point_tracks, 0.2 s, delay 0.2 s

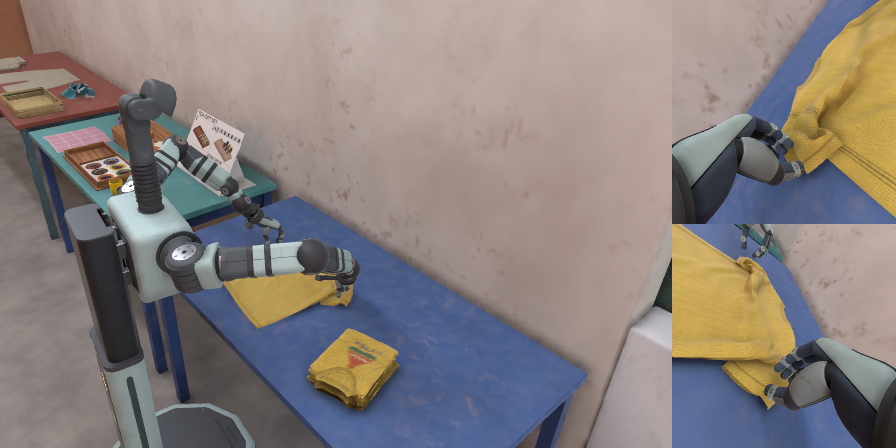R 11 221 1794, -12 82 56, 8 -55 83, 19, tips 13 23 104, 17 56 106, 3 56 105, -10 57 102. L -229 70 2045, 7 90 42, -93 21 -30, 20, tips 13 -23 105, 18 -56 105, 3 -55 105, -11 -56 102. Base. Camera 1151, 2 -86 -51
0: (343.2, 261.9, 1.727)
1: (337.9, 294.5, 1.778)
2: (338.9, 286.6, 1.810)
3: (0.013, 0.023, 0.104)
4: (0.017, 0.056, 0.106)
5: (0.003, 0.056, 0.105)
6: (-0.010, 0.057, 0.102)
10: (269.8, 212.4, 1.994)
11: (268.4, 242.9, 2.040)
12: (278.8, 240.6, 2.051)
13: (0.013, -0.023, 0.105)
14: (0.018, -0.056, 0.105)
15: (0.003, -0.055, 0.105)
16: (-0.011, -0.056, 0.102)
base: (0.000, 0.000, 0.000)

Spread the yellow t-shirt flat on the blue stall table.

0: (343.0, 264.0, 1.732)
1: (337.7, 296.5, 1.782)
2: (338.6, 288.6, 1.815)
5: (0.004, 0.055, 0.106)
6: (-0.010, 0.056, 0.102)
10: (270.1, 214.5, 1.999)
11: (268.7, 244.9, 2.044)
12: (279.1, 242.5, 2.056)
16: (-0.010, -0.056, 0.102)
